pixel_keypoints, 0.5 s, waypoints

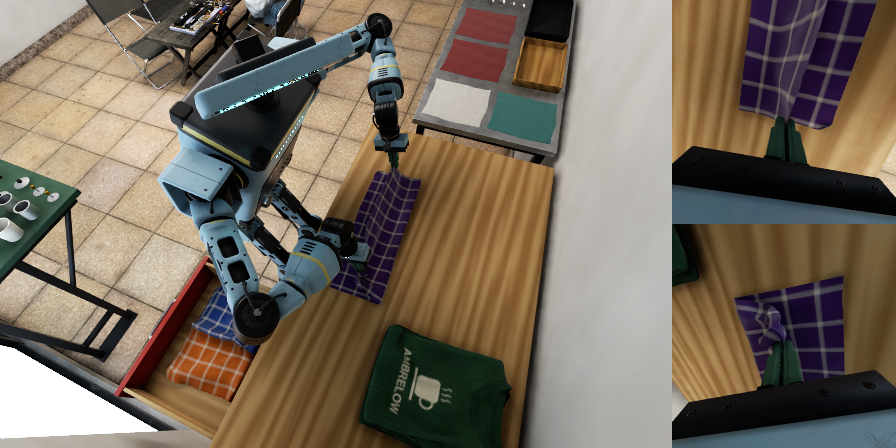R 72 135 1059, 33 56 76, -89 -9 45, 2. L 217 -220 1245, 25 68 69, -87 -15 46, 2. Base. Camera 1852, -5 -51 -86

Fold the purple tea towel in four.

R499538539516564534513565530 L541377536545416536552416531 B500500500
